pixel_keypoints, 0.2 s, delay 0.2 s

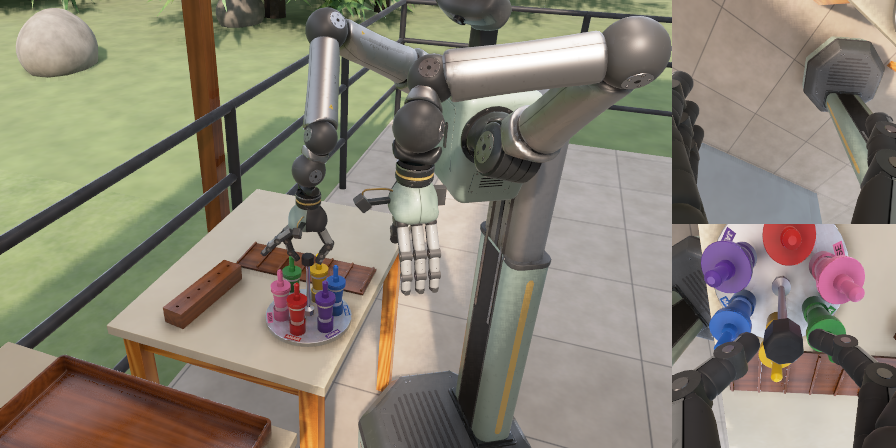R -69 80 1420, -4 86 51, -98 -12 13, 38, tips 0 -29 145, 23 103 129, 0 27 146, -23 100 132. L 120 58 976, -1 86 50, -18 -50 85, 126, tips 0 76 145, 23 -74 147, 0 -74 147, -23 -74 147. Base. Camera 974, 1 -87 -50

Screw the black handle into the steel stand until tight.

R471484501484548502457546499t500501500i500500500m500500500r500504496 L575455500 B500500500
